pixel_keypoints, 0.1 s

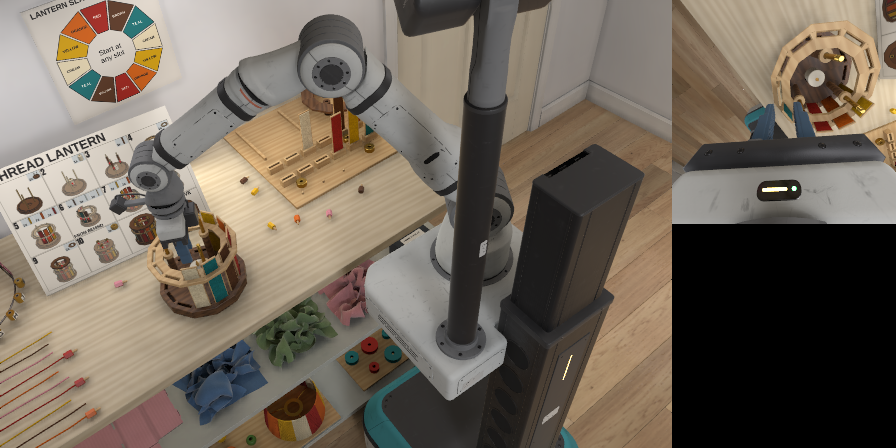R -297 53 1231, 8 68 72, -17 -71 69, 26. Base. Camera 1092, -9 -69 -72

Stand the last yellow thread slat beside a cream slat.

R349439513365516512364492511 B500500500
